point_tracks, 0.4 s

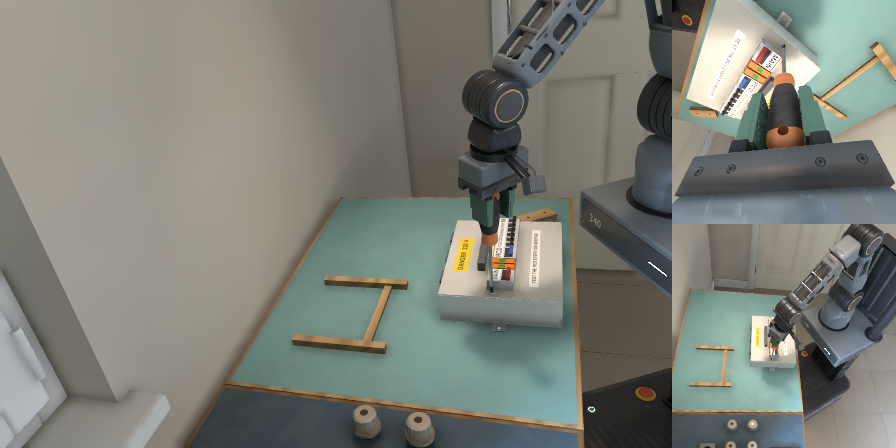R 249 -21 936, 13 84 53, -85 37 -38, 31. Base. Camera 703, -16 -86 -49
0: (492.6, 141.4, 0.872)
1: (503.2, 204.4, 0.945)
2: (479.2, 215.9, 0.926)
base: (0.000, 0.000, 0.000)

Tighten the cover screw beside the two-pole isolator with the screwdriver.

0: (490.5, 143.8, 0.873)
1: (501.8, 208.7, 0.940)
2: (478.3, 215.7, 0.933)
